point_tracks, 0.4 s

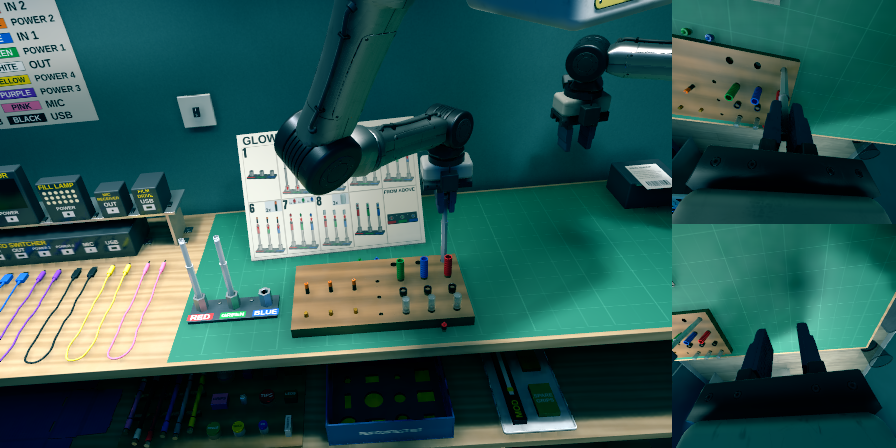R 495 -171 1098, 10 82 56, 99 -13 2, 32. L 224 -42 1088, 9 82 56, 100 -8 -5, 11. Base. Camera 770, -9 -82 -56
0: (583.1, 84.6, 1.031)
1: (561.1, 142.2, 1.097)
2: (585.8, 139.0, 1.098)
10: (445.5, 150.1, 1.020)
11: (451.5, 201.9, 1.087)
12: (436.5, 203.1, 1.088)
base: (0.000, 0.000, 0.000)

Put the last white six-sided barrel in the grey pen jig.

0: (583.0, 84.6, 1.031)
1: (560.9, 142.2, 1.098)
2: (585.7, 139.0, 1.099)
10: (413.8, 134.8, 1.004)
11: (421.1, 188.4, 1.071)
12: (407.5, 189.5, 1.072)
